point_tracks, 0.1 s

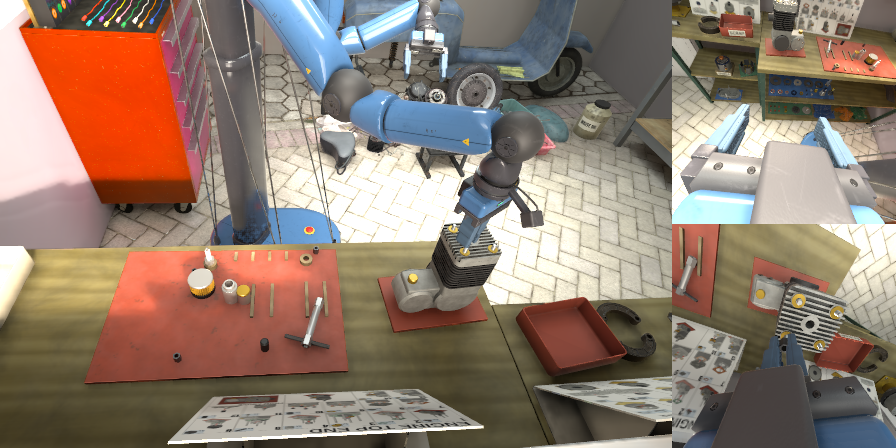R 249 24 756, -8 68 73, 79 -40 46, 12. L 257 -434 1163, -8 98 -18, -100 -8 -3, 94. Base. Camera 803, 8 -68 -72
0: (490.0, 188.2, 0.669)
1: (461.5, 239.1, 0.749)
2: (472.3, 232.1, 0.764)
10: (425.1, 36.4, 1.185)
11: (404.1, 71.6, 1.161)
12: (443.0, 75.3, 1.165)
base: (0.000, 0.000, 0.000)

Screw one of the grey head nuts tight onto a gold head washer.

0: (490.2, 188.7, 0.669)
1: (463.8, 238.3, 0.752)
2: (470.6, 233.8, 0.761)
10: (425.0, 36.4, 1.185)
11: (404.1, 71.5, 1.161)
12: (443.0, 75.3, 1.165)
